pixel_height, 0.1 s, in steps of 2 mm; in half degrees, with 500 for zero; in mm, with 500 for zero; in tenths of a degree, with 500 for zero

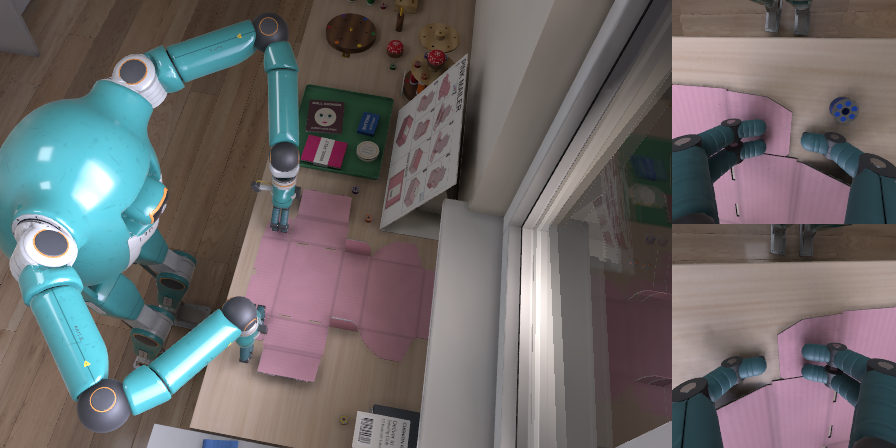R -151 1412 524, 3 99 16, 18 -16 97, 33, tips 0 -26 128, 12 25 130, -12 25 131. L -92 1412 852, -4 99 -15, 18 15 97, 33, tips 0 25 129, 12 -25 131, -12 -25 131. Base. Camera 2234, 3 86 51, 100 -3 0

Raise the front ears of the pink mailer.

R253334411500500500501t500499501i500500500m500500500 L283220411500500500502t500502501i500500500m500500500 B500500500
